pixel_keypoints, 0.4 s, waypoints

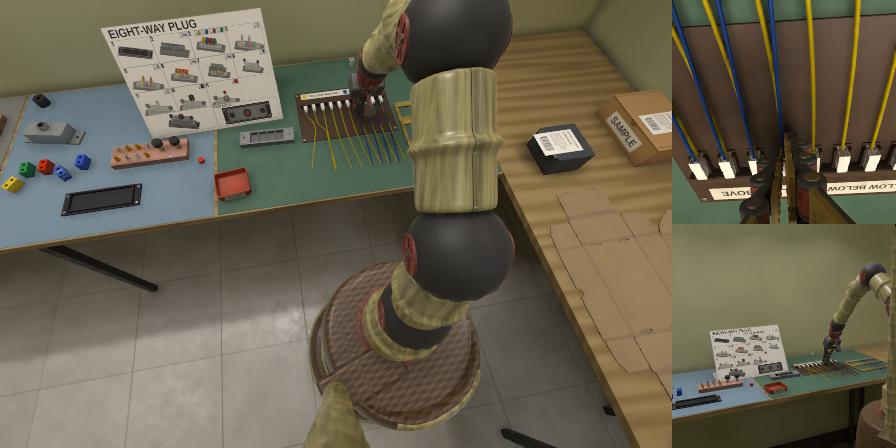R 71 -390 957, -7 -5 100, -99 14 -7, 1. Base. Camera 736, 0 -42 -91

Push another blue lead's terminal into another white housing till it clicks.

R526294502522314502519315502 B500500500
